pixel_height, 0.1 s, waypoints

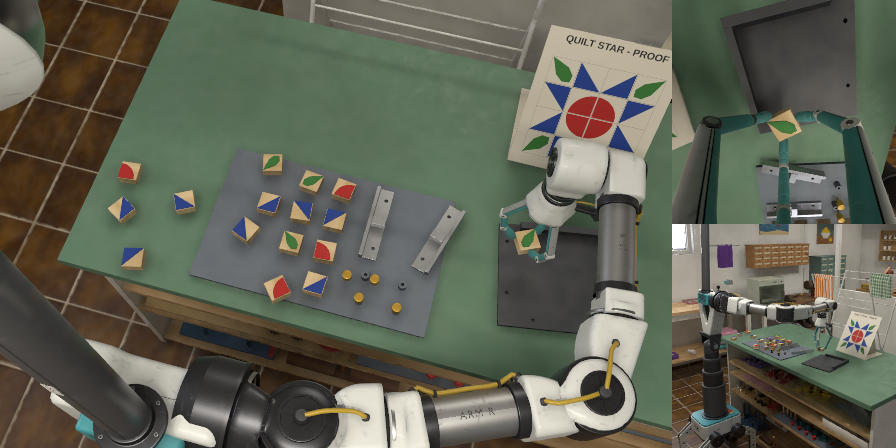R 369 1251 526, 0 100 -1, -75 -1 -66, 42, tips 0 -28 199, 22 13 199, -25 14 199. Base. Camera 1333, 0 91 41, 100 0 0

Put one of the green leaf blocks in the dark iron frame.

R583237079500527499484t500507499i497498500m508492498 B500500500
